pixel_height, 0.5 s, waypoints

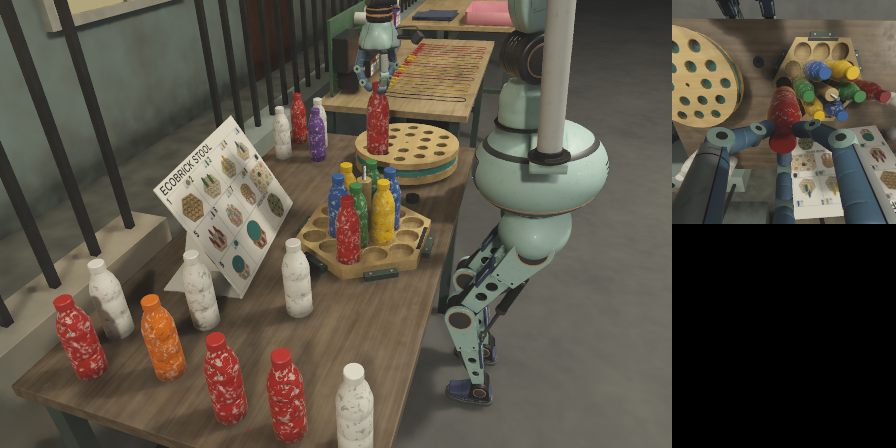R 89 365 1186, 0 100 0, -76 0 -66, 24, tips 0 -20 146, 16 10 146, -18 10 146. Base. Camera 724, -2 54 84, 100 4 0

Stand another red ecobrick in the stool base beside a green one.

R378134234501500500485t500515493i480490489m520489489
